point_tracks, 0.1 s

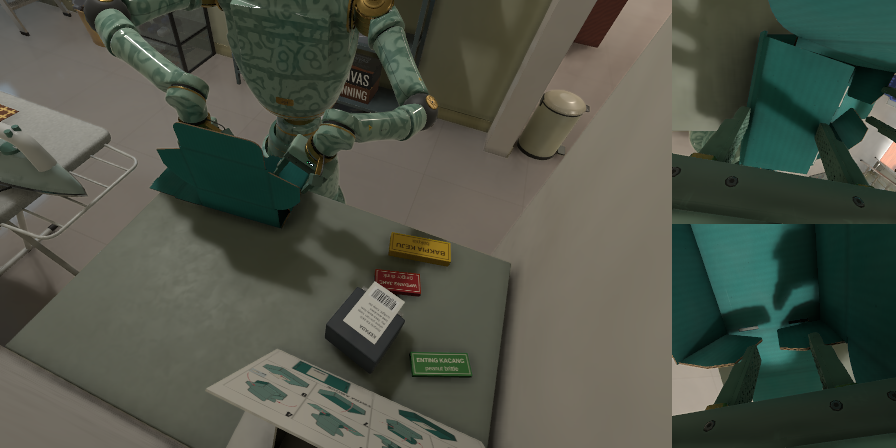R -329 -145 925, -7 63 77, -22 75 -63, 52. L -109 -110 893, -55 40 74, -80 -52 -31, 70. Base. Camera 1532, 6 -61 -79
0: (196.4, 127.7, 0.833)
1: (213.3, 157.8, 0.948)
2: (200.9, 176.0, 0.903)
10: (315.7, 152.4, 0.804)
11: (275.8, 168.5, 0.879)
12: (306.1, 188.6, 0.907)
base: (0.000, 0.000, 0.000)

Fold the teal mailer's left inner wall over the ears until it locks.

0: (196.2, 131.5, 0.837)
1: (213.3, 160.3, 0.953)
2: (201.0, 178.9, 0.909)
10: (303.4, 153.1, 0.814)
11: (269.4, 173.3, 0.897)
12: (301.1, 190.7, 0.916)
